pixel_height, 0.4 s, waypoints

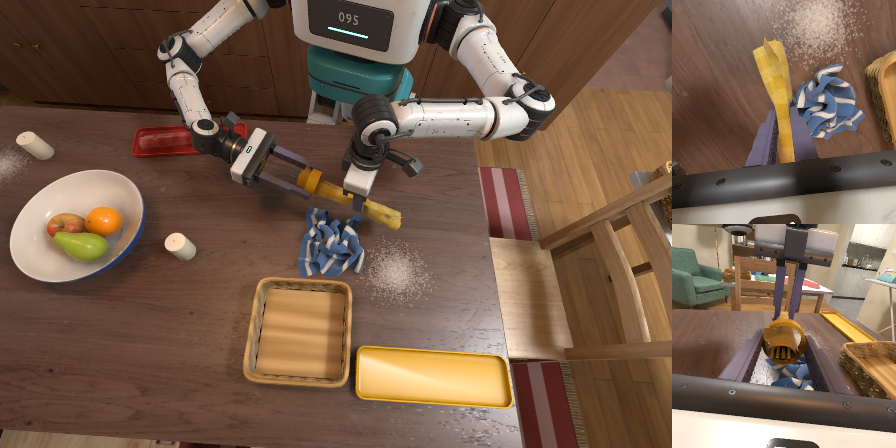R -48 608 393, 92 19 -34, -35 0 -94, 59. L 66 628 353, 0 100 0, -36 0 -93, 18. Base. Camera 754, 2 90 43, 100 -2 0

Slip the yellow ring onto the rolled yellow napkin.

R316184143500501501494 L359201127501500500494
